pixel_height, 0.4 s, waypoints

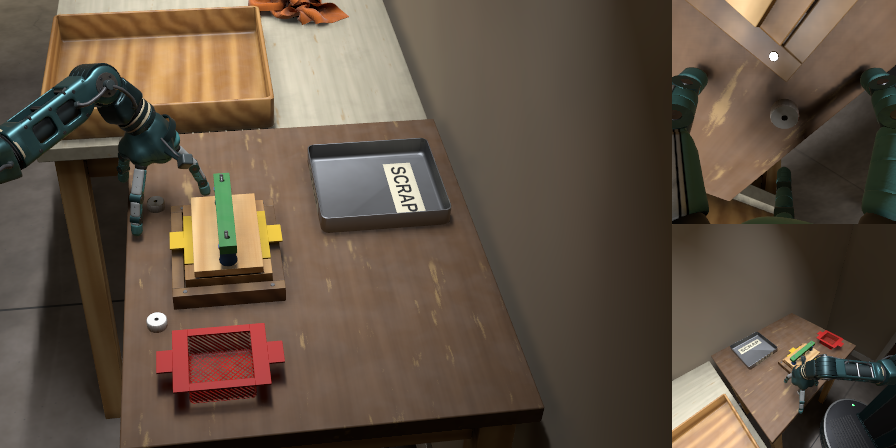R -283 1038 1306, 0 100 0, -95 0 -31, 148, tips 0 -85 153, 73 42 152, -73 42 152. Base. Camera 1061, 1 64 77, 100 -2 0

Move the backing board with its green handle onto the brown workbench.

R156165097500502500500t500501499i500499500m500500500
